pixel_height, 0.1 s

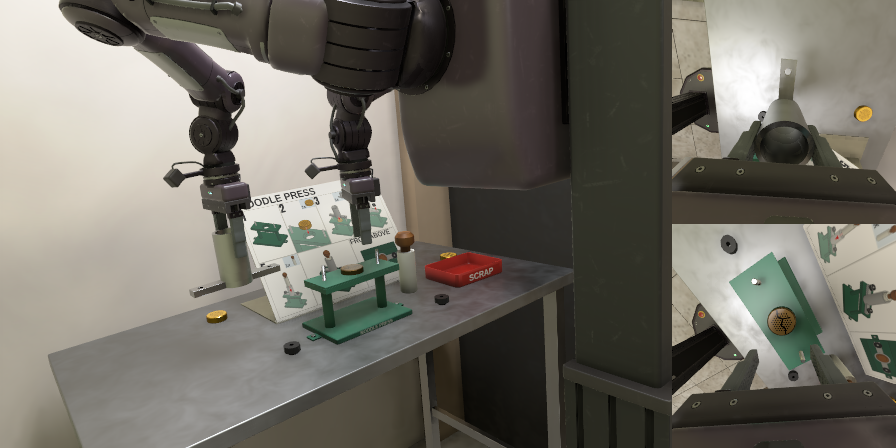R 27 236 1031, 0 100 0, -17 0 99, 67. L -215 207 911, 0 100 0, -57 0 82, 58. Base. Camera 421, -2 20 98, 99 11 0

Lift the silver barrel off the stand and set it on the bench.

R349247161501508500500 L220272174500500500482 B500500500
